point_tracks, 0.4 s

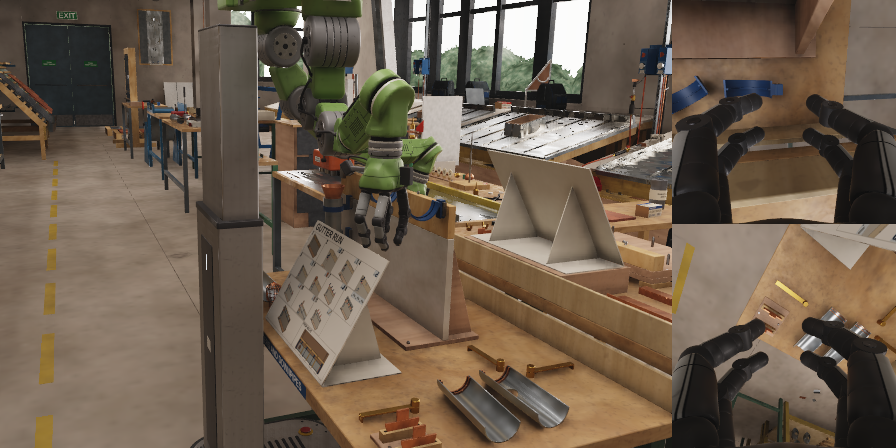R 84 27 1174, -2 98 22, 54 -18 82, 33, tips 18 -24 146, 18 25 147, -18 24 147, -18 -24 146. L 224 -1 2141, -28 93 25, -33 -34 88, 40, tips 19 28 146, 18 -28 146, -18 -27 147, -18 28 146. Base. Camera 647, 2 -97 -22
0: (383.6, 171.9, 1.148)
1: (374.1, 240.8, 1.152)
2: (388.4, 235.0, 1.196)
3: (0.018, -0.024, 0.146)
4: (0.018, 0.025, 0.147)
5: (-0.018, 0.024, 0.147)
6: (-0.018, -0.024, 0.146)
10: (414.2, 188.5, 2.111)
11: (399.1, 219.8, 2.167)
12: (406.7, 225.8, 2.115)
13: (0.019, 0.028, 0.146)
14: (0.018, -0.028, 0.146)
15: (-0.018, -0.027, 0.147)
16: (-0.018, 0.028, 0.146)
base: (0.000, 0.000, 0.000)

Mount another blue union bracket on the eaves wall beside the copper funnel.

0: (383.5, 171.9, 1.148)
1: (374.1, 240.7, 1.153)
2: (388.3, 235.0, 1.196)
3: (0.018, -0.025, 0.146)
10: (414.7, 210.7, 2.131)
11: (398.0, 240.8, 2.183)
12: (405.5, 247.3, 2.130)
15: (-0.018, -0.028, 0.146)
